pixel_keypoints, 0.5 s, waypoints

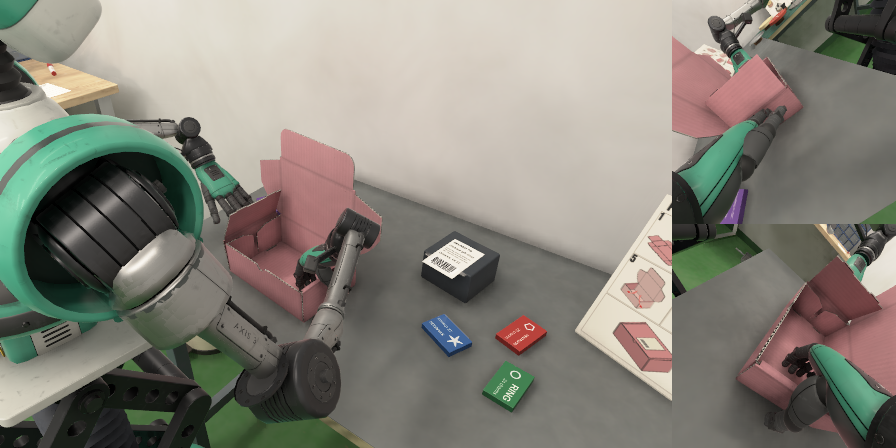R -35 145 1045, 8 84 54, -74 -32 60, 71, tips 15 4 124, 21 92 125, 4 88 125, -13 90 122, -27 90 109. L -280 -9 1222, 0 84 55, -74 -37 56, 31, tips 58 -102 75, 27 -143 96, 4 -153 102, -18 -145 98, -40 -123 85. Base. Camera 1510, 0 -83 -56

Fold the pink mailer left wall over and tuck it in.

R476540508500624502467598507t500500500i501497501m500504501r500500500l500500500 L378427502370480516399507486t459637534i494513510m500521506r505514506l509498498 B500500500
